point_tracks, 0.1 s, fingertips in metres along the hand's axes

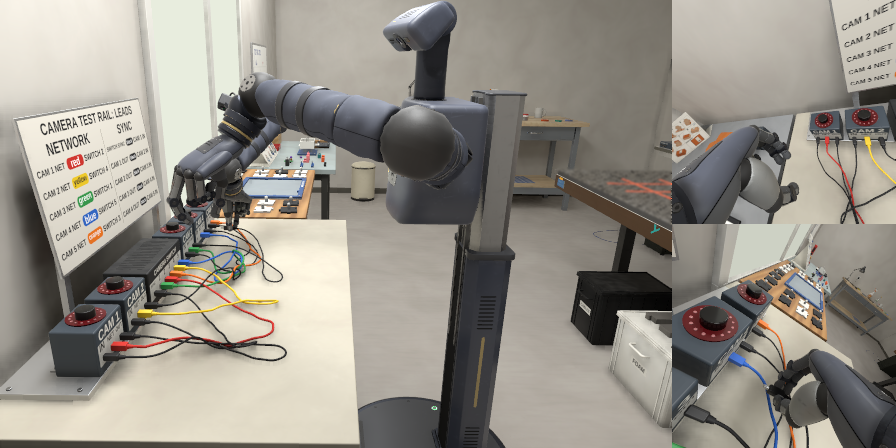R -309 6 1448, -8 94 32, 6 -31 95, 6, tips 16 38 123, 24 59 125, 6 59 124, -10 43 56, -22 42 50. L -229 -19 832, -6 93 36, 81 -17 56, 33, tips 15 -22 124, 23 -71 125, 6 -71 125, -10 -40 66, -21 -39 59. Base. Camera 544, 1 -95 -31
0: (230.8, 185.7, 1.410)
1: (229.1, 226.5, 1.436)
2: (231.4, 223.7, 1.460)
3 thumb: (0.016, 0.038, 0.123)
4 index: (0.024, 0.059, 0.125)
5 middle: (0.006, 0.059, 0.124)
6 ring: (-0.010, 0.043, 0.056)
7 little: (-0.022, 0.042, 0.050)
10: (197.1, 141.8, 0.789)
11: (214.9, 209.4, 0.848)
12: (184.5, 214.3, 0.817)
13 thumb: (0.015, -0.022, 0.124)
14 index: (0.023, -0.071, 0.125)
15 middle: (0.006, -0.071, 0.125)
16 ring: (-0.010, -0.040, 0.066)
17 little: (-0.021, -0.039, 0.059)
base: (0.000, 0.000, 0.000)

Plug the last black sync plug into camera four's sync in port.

0: (225.3, 189.2, 1.415)
1: (223.8, 229.6, 1.442)
2: (225.3, 227.4, 1.462)
3 thumb: (0.017, 0.060, 0.114)
4 index: (0.022, 0.048, 0.120)
5 middle: (0.006, 0.048, 0.119)
6 ring: (-0.011, 0.042, 0.056)
7 little: (-0.021, 0.041, 0.051)
10: (196.9, 141.7, 0.789)
11: (214.6, 209.4, 0.847)
12: (184.2, 214.2, 0.817)
13 thumb: (0.015, -0.022, 0.125)
14 index: (0.024, -0.070, 0.125)
17 little: (-0.021, -0.040, 0.058)
